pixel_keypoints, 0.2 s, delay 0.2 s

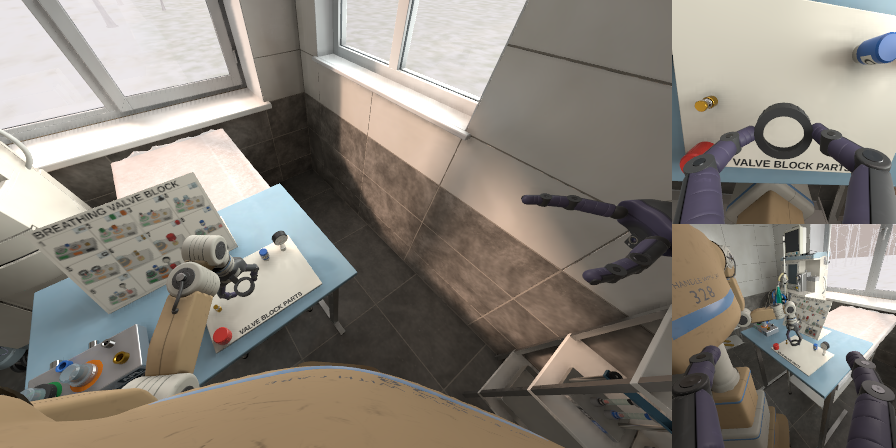R 321 11 321, -98 7 19, 8 -70 71, 126, tips 0 -74 146, 0 74 147. L -280 188 682, 1 56 83, 71 -59 38, 52, tips 0 34 146, 0 -34 146. Base. Camera 729, 0 -62 -78

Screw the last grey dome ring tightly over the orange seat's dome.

R825501501759575502694462501 L340593415367596435361627428t500485496i500522495 B500500500
